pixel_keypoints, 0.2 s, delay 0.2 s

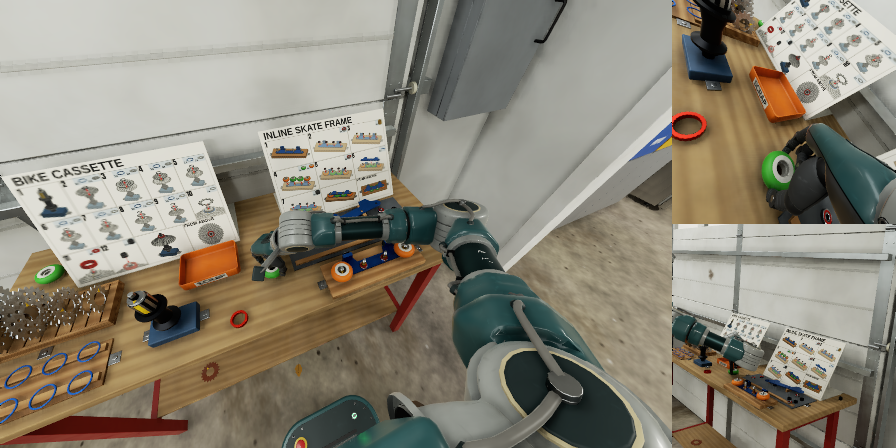R -176 119 618, 0 67 74, -87 -36 33, 35, tips 15 12 124, 15 80 126, 6 44 65, -10 41 57, -22 41 52. Base. Head -23 48. Camera 567, 0 -67 -74

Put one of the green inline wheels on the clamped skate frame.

R447495427461546441448537435t501515498i501485498m500500498r499501499l500500500 B500500500 E501500
